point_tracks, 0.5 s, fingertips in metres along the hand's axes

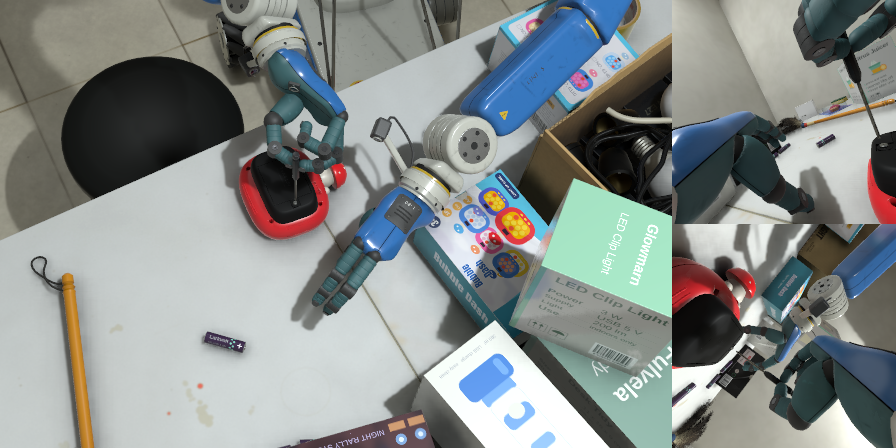R -46 -62 1307, -27 91 -30, 96 27 -5, 0, tips 18 36 107, 19 54 108, 7 44 66. L -1 67 1349, -58 66 49, 25 -43 87, 85, tips 15 3 124, 21 -97 125, 4 -97 125. Base. Camera 1289, 6 -44 -90
0: (323.8, 79.6, 1.342)
1: (287.0, 167.5, 1.307)
2: (303.5, 172.1, 1.306)
3 thumb: (0.018, 0.036, 0.107)
4 index: (0.019, 0.054, 0.108)
5 middle: (0.007, 0.044, 0.066)
10: (394.4, 212.6, 1.291)
11: (344.9, 258.8, 1.395)
12: (323.4, 299.8, 1.304)
13 thumb: (0.015, 0.003, 0.124)
14 index: (0.021, -0.097, 0.125)
15 middle: (0.004, -0.097, 0.125)
base: (0.000, 0.000, 0.000)

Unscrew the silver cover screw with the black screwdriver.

0: (323.9, 81.7, 1.348)
1: (287.4, 169.3, 1.313)
2: (303.8, 173.9, 1.312)
3 thumb: (0.018, 0.040, 0.106)
4 index: (0.020, 0.049, 0.105)
10: (394.5, 212.4, 1.291)
11: (345.0, 258.6, 1.395)
12: (323.6, 299.7, 1.304)
